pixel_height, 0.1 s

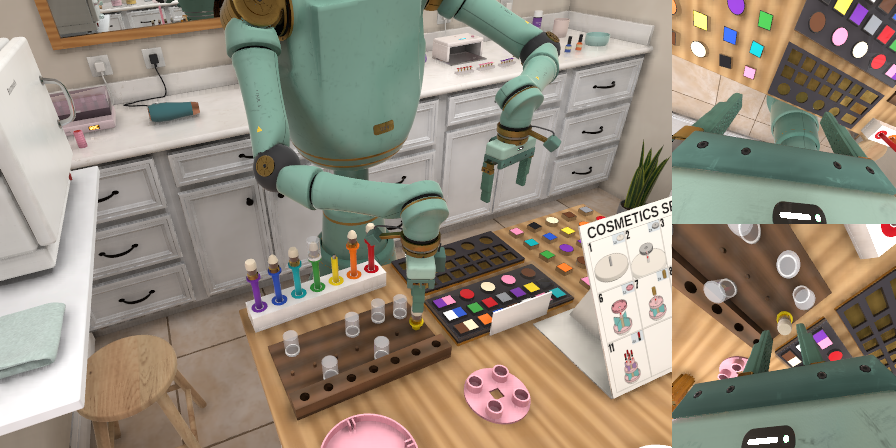R 119 624 668, 0 100 0, 9 0 100, 35. L 351 542 930, -1 100 0, -83 0 -56, 110. Base. Camera 713, -3 55 83, 100 6 0

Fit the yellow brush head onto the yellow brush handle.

R416304072 L503187171 B500500500
